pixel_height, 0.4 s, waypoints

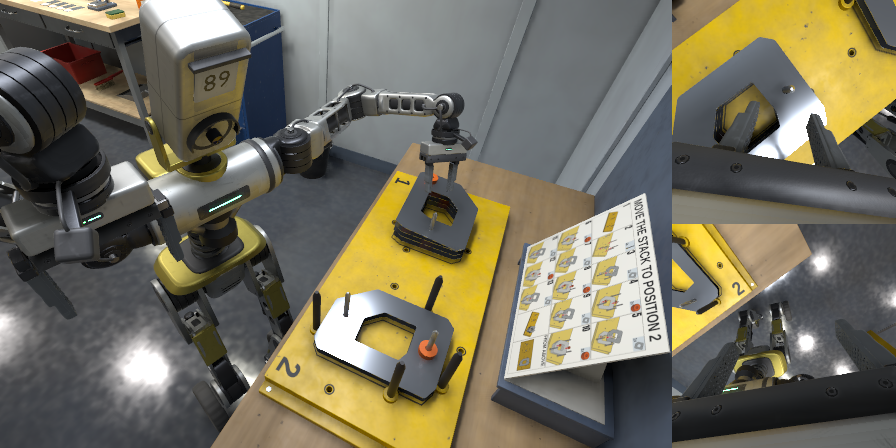R -224 349 260, 0 100 0, -74 0 -68, 110. L 304 629 790, 4 93 -36, -97 -5 -24, 55. Base. Camera 814, 3 70 71, 100 -4 0

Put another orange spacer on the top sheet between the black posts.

R123274465 L436162162501509503502 B500500500
